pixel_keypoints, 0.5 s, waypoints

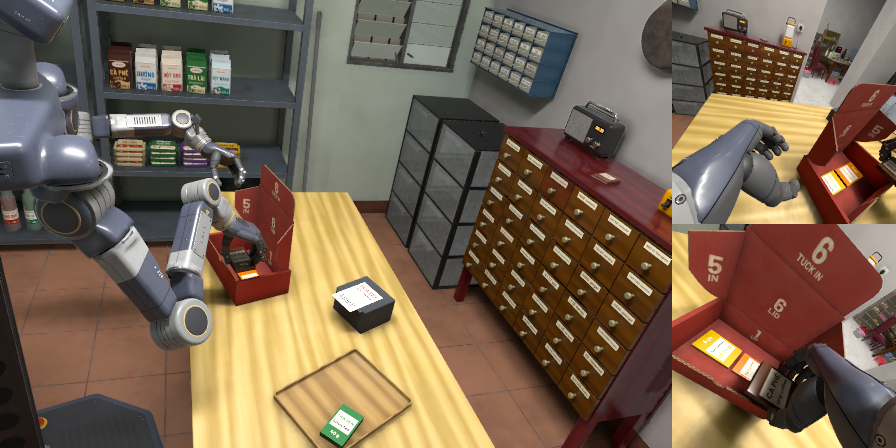R -246 86 1309, -15 85 50, 85 -15 51, 50, tips 15 11 124, 21 77 125, 4 77 126, -12 77 122, -27 90 109. L -326 -128 1541, 20 95 -25, -91 9 -40, 45, tips 15 -17 124, 21 -76 125, 4 -77 125, -13 -77 122, -27 -79 109. Base. Camera 1727, 15 -85 -51

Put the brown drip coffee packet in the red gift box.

R403460580391518581409513574t500509499i500496500m500497500r500499500l500500500 L387383500383437501401435499t500500500i500500500r500500500l500500500 B500500500
